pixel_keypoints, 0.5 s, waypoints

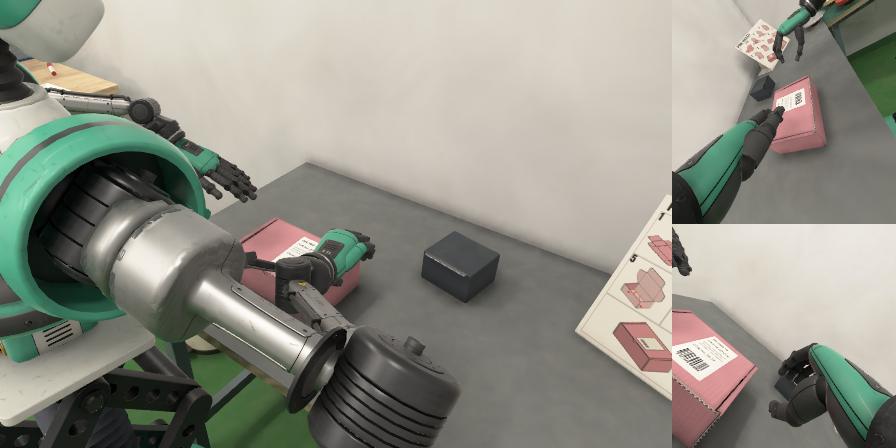R 14 77 916, 25 44 86, 38 -86 33, 39, tips 15 20 125, 21 74 126, 4 74 125, -13 75 121, -27 77 109. L -278 -48 1092, 5 84 54, -97 -10 24, 29, tips 55 -104 74, 27 -143 97, 4 -153 103, -18 -145 98, -40 -123 85. Base. Camera 1510, 0 -83 -56

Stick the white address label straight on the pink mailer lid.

R521511484525580483537532489t500499500l500500500 L352371513352445510370447516t500500500i500500500m500500500r500500500l500500500 B500500500
